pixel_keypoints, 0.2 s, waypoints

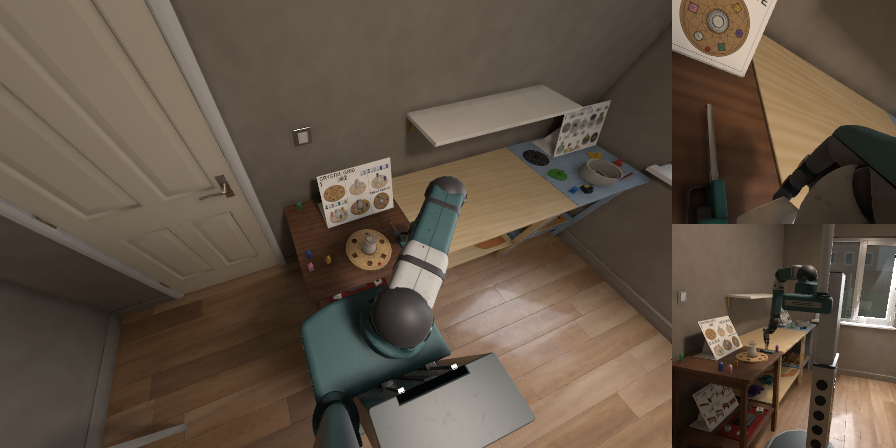R 384 65 1160, 5 58 82, 41 -76 51, 10, tips 15 29 125, 15 65 125, 6 44 71. Base. Head -19 56. Camera 1830, 0 -56 -83

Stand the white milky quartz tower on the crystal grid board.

R571501475566523480566520474t501506499i500495498m500500498 B500500500
